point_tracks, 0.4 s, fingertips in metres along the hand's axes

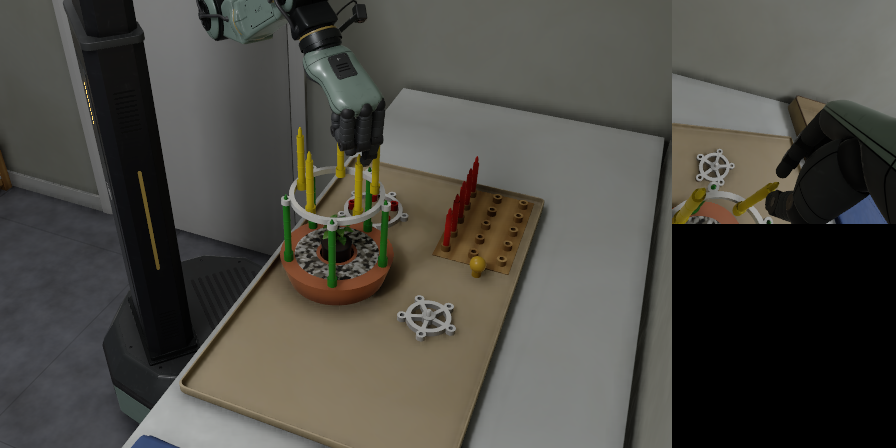R 35 -115 1135, 2 81 58, 52 49 -70, 7, tips 19 37 149, 21 75 150, 9 51 85, -13 49 76. Base. Camera 907, 0 -80 -60
0: (356.5, 79.2, 1.065)
1: (352.4, 146.5, 1.145)
2: (361.8, 153.7, 1.126)
3 thumb: (0.019, 0.037, 0.149)
4 index: (0.021, 0.075, 0.150)
5 middle: (0.009, 0.051, 0.085)
6 ring: (-0.013, 0.049, 0.076)
base: (0.000, 0.000, 0.000)

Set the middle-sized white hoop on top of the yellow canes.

0: (356.8, 70.7, 1.058)
1: (352.7, 139.1, 1.137)
2: (362.1, 146.1, 1.118)
5 middle: (0.008, 0.052, 0.089)
6 ring: (-0.013, 0.048, 0.079)
base: (0.000, 0.000, -0.001)
